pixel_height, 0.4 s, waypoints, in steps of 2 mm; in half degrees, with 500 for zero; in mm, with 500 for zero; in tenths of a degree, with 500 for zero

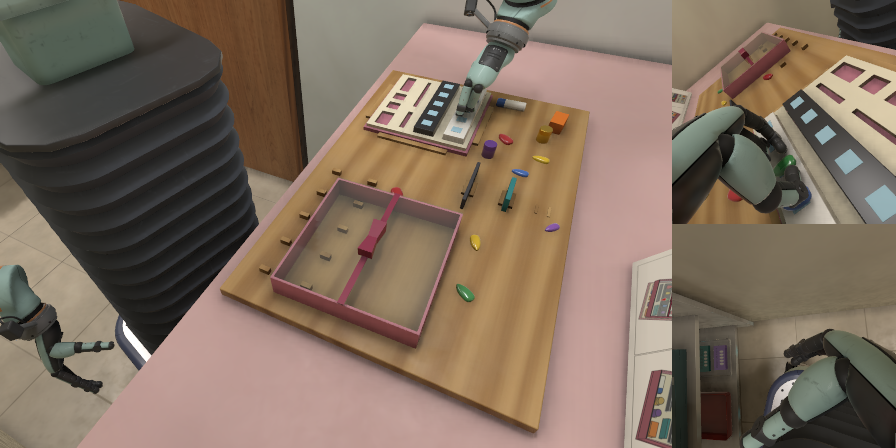R -427 704 312, 88 47 -3, -44 80 -41, 81, tips 13 -10 103, 18 89 104, 3 90 105. L 210 418 643, -17 98 9, 44 -1 90, 10, tips 15 -23 90, 15 -54 91, 6 -37 53. Base. Camera 1255, -2 74 67, 100 2 0

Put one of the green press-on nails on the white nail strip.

R100367276500499500500t500500500i500500500m500500500 L461108420500501500504t500503500i500500500m500500500 B500500500
